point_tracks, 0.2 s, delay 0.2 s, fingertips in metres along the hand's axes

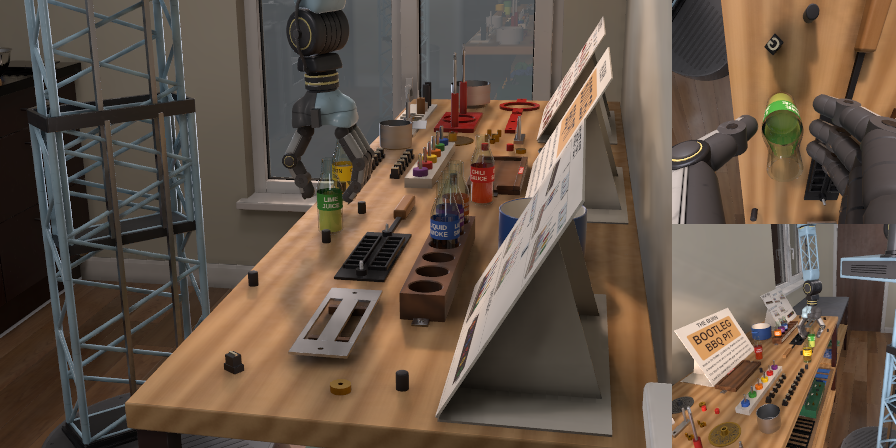R -11 -68 1776, 7 96 29, 97 0 -25, 58, tips 0 -42 176, 30 40 178, 0 40 178, -30 40 178. Base. Camera 546, -3 -95 -30
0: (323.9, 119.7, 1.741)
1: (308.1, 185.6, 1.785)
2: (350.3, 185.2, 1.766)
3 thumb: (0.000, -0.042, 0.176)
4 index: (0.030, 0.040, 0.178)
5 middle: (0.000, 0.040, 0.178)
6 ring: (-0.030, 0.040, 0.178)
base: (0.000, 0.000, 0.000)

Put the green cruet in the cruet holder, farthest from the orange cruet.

0: (323.8, 122.9, 1.743)
1: (316.3, 188.6, 1.784)
2: (342.0, 188.3, 1.772)
3 thumb: (0.000, -0.032, 0.175)
4 index: (0.030, 0.032, 0.178)
5 middle: (0.000, 0.030, 0.178)
6 ring: (-0.030, 0.033, 0.178)
